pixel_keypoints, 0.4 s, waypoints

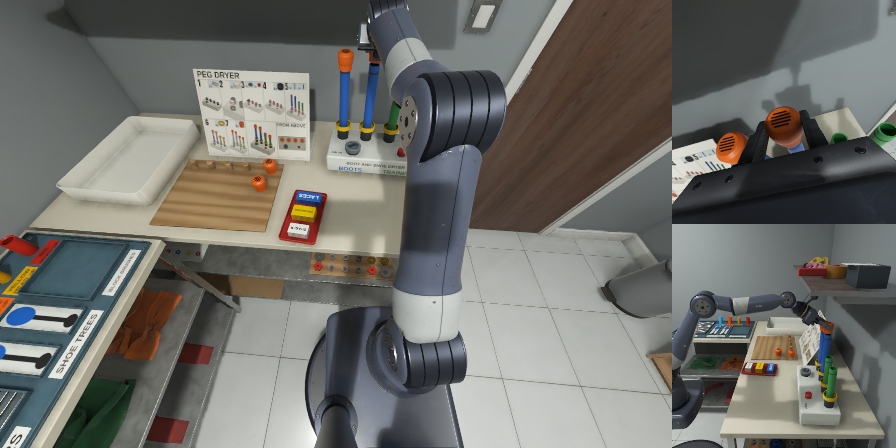R 119 -503 662, 8 -42 90, 100 8 -5, 46. Base. Head 0 56. Camera 643, 0 -56 -83

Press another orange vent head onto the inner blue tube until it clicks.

R542226521529243517549244518 B500500500
